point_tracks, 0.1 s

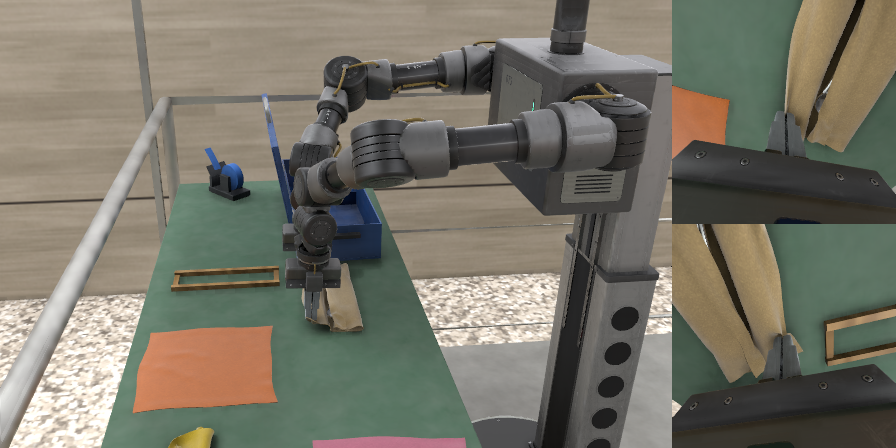R -71 114 1581, -6 86 50, -99 0 -12, 1. L -52 188 1421, -5 91 41, 99 0 12, 1. Base. Camera 786, 0 -91 -41
0: (306.5, 227.5, 1.521)
1: (309.0, 271.4, 1.582)
2: (300.1, 271.5, 1.580)
10: (312.4, 261.8, 1.371)
11: (315.3, 312.3, 1.422)
12: (305.1, 312.5, 1.419)
base: (0.000, 0.000, 0.000)

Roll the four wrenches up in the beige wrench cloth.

0: (312.5, 223.8, 1.519)
1: (311.7, 268.1, 1.580)
2: (303.2, 267.7, 1.577)
10: (318.9, 258.0, 1.369)
11: (318.1, 308.9, 1.419)
12: (308.6, 308.6, 1.416)
